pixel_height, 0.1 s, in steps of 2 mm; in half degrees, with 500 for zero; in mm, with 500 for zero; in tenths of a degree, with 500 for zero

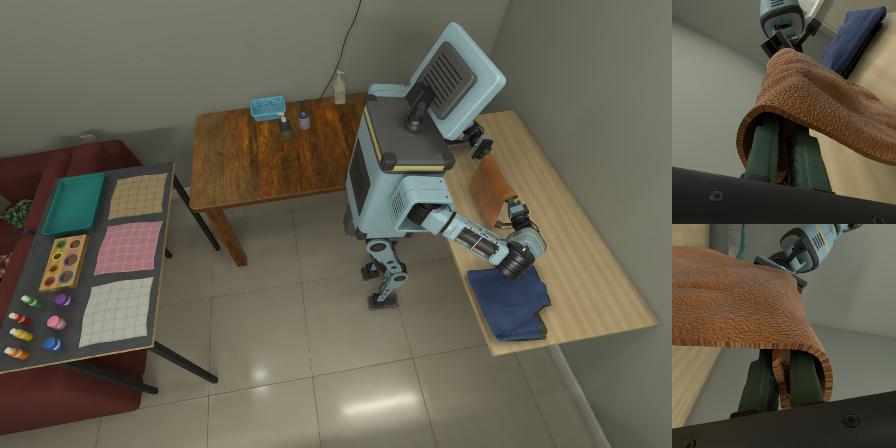R 682 1206 930, -13 -3 99, -39 -92 -8, 9. L 653 1209 1119, 14 -3 -99, -28 96 -7, 10. Base. Camera 2207, -3 83 55, 100 4 0

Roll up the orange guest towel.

R504195496499499509496 L486163494499500509496
